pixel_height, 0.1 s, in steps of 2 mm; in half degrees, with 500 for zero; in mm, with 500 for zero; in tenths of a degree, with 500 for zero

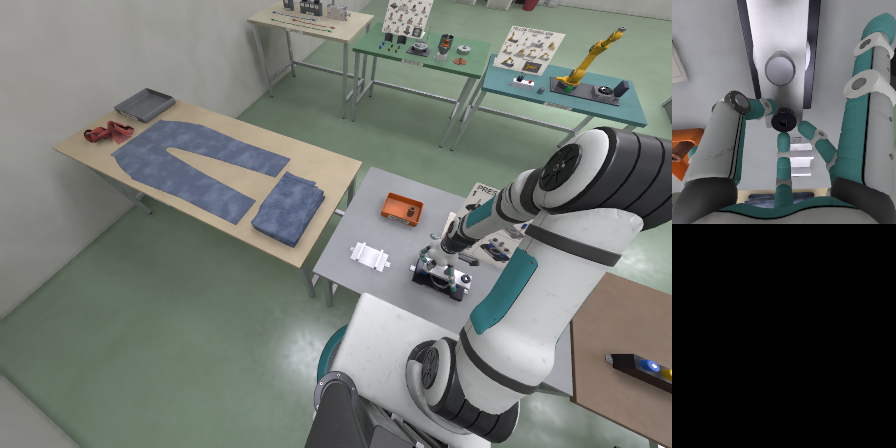R 374 823 314, 0 100 -1, -99 0 -13, 38, tips 0 -27 146, 108 -35 134, 16 22 147, -16 21 147, -111 -36 131. Base. Camera 1790, 0 86 51, 100 0 0

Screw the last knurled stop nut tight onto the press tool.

R431263483500446501499t500500500i505499495m499499500r500501500l498499498 B500500500
